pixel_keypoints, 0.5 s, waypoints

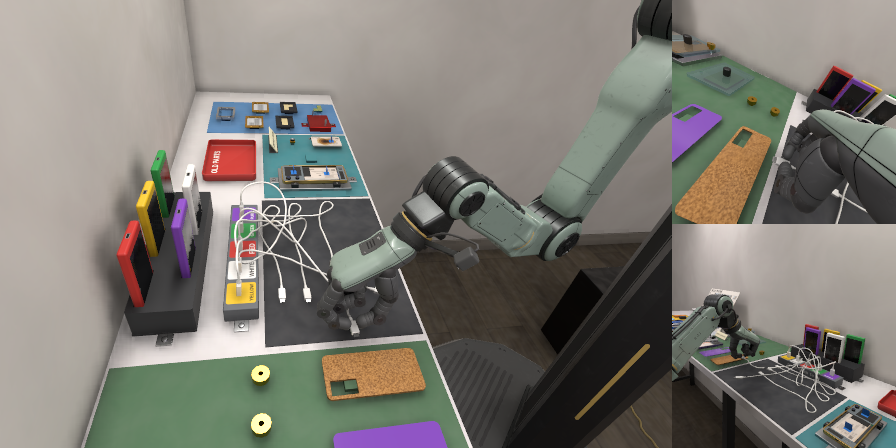R 31 162 614, -7 90 44, -99 -1 -13, 0, tips 22 48 129, 25 74 131, 8 54 76, -14 51 67. Base. Camera 532, 9 -79 -61

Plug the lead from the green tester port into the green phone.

R531580473529677475516678475t502505498i500495497m500500501r500500500 B501500500
